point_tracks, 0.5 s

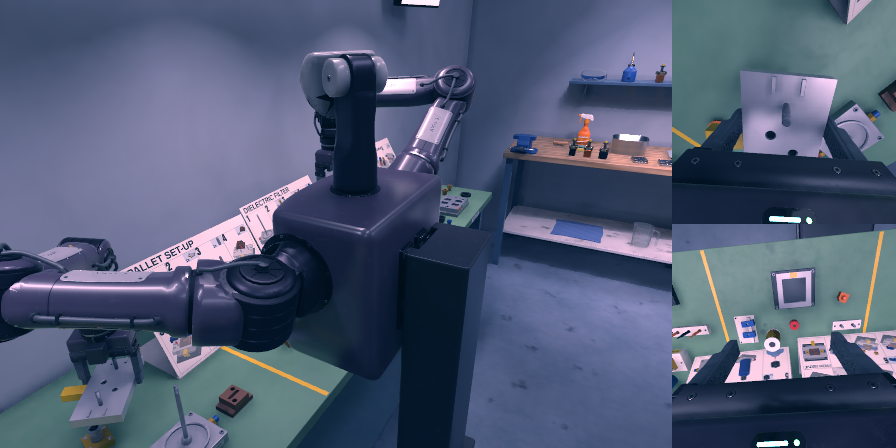R -5 -90 1194, 2 92 39, -51 35 -78, 110. L -457 319 889, 1 92 40, 99 -7 14, 90. Base. Camera 766, -2 -92 -39
0: (332.2, 147.6, 1.147)
1: (344.9, 184.0, 1.245)
2: (320.5, 197.5, 1.143)
10: (99.3, 330.6, 0.841)
11: (140.8, 374.9, 0.897)
12: (84.2, 381.5, 0.882)
base: (0.000, 0.000, 0.000)

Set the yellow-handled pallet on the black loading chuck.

0: (333.1, 147.6, 1.149)
1: (345.6, 184.0, 1.247)
2: (321.3, 197.5, 1.145)
10: (100.5, 328.2, 0.842)
11: (138.1, 373.4, 0.896)
12: (88.6, 379.0, 0.882)
base: (-0.012, -0.061, 0.009)
